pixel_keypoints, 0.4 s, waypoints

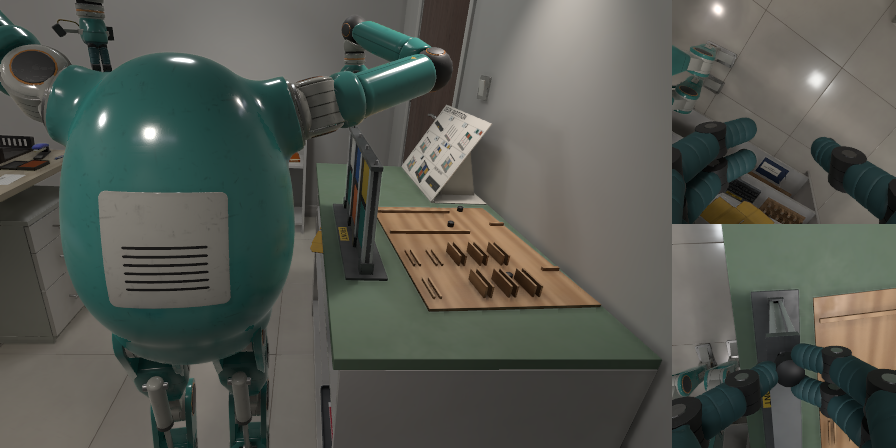R 54 -315 1203, 1 91 41, 100 -4 6, 7, tips 0 -11 144, 12 13 146, -12 12 145. L -593 -355 1026, -7 91 40, -58 -36 73, 35, tips 0 27 145, 12 -26 147, -12 -26 147. Base. Camera 482, 6 -91 -40

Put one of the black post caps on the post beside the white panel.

R517281503514345504519345503t500527484i500474487m500478489 L258211500264287503268291497t500500500i500499500m500500500
